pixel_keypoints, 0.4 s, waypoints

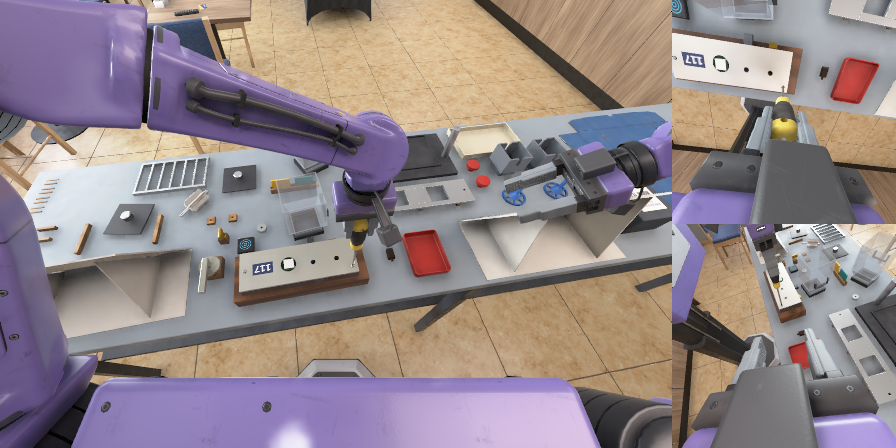R 315 -42 453, -82 31 48, 1 -84 54, 56. L 44 8 508, 0 50 87, 99 -12 7, 32. Base. Head 0 57. Camera 682, 0 -54 -84

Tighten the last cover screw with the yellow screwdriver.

R773420500689489500673438500 L524449512525512494518501518 B500500500 E500500
